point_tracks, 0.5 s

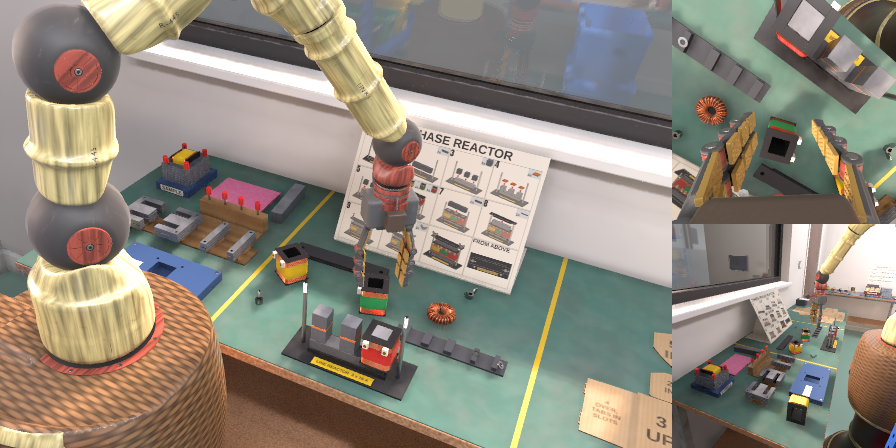R 86 95 1210, -6 83 55, -97 8 -21, 69. Base. Camera 878, 6 -83 -56
0: (386.7, 220.2, 1.143)
1: (402.9, 271.0, 1.219)
2: (357.4, 275.4, 1.200)
base: (0.000, 0.000, 0.000)

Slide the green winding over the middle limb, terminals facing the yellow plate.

0: (382.7, 213.2, 1.202)
1: (400.5, 266.3, 1.266)
2: (354.0, 261.0, 1.273)
